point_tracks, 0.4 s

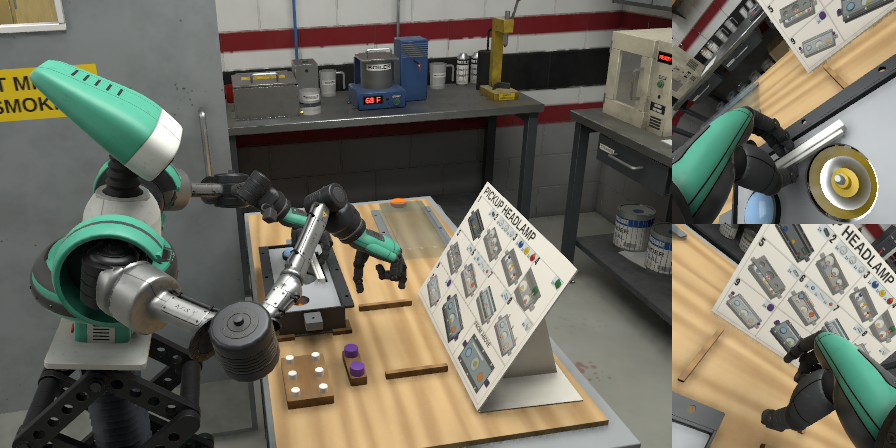R 90 122 1313, 4 91 41, 99 -8 9, 46, tips 15 5 125, 15 89 126, 6 44 75, -10 40 66, -21 39 60. L -52 81 1534, 12 89 43, -97 20 -13, 18, tips 15 -30 125, 24 -64 125, 6 -63 126, -10 -41 66, -21 -39 60. Base. Camera 773, -3 -92 -40
0: (379.3, 229.3, 1.264)
1: (363.7, 285.3, 1.310)
2: (396.3, 282.3, 1.316)
3: (0.015, 0.005, 0.125)
4: (0.015, 0.089, 0.126)
5: (0.006, 0.044, 0.075)
6: (-0.010, 0.040, 0.066)
7: (-0.021, 0.039, 0.060)
10: (305.3, 211.6, 1.482)
11: (304.7, 259.5, 1.532)
12: (320.7, 256.1, 1.537)
13: (0.015, -0.030, 0.125)
14: (0.024, -0.064, 0.125)
15: (0.006, -0.063, 0.126)
16: (-0.010, -0.041, 0.066)
17: (-0.021, -0.039, 0.060)
base: (0.000, 0.000, 0.000)

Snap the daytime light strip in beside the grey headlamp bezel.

0: (379.8, 229.6, 1.265)
1: (364.0, 285.7, 1.311)
2: (396.8, 282.7, 1.316)
6: (-0.010, 0.040, 0.067)
7: (-0.021, 0.039, 0.059)
10: (305.7, 211.0, 1.485)
11: (303.9, 259.5, 1.532)
12: (322.4, 255.6, 1.538)
13: (0.015, -0.027, 0.125)
14: (0.024, -0.067, 0.125)
15: (0.006, -0.066, 0.126)
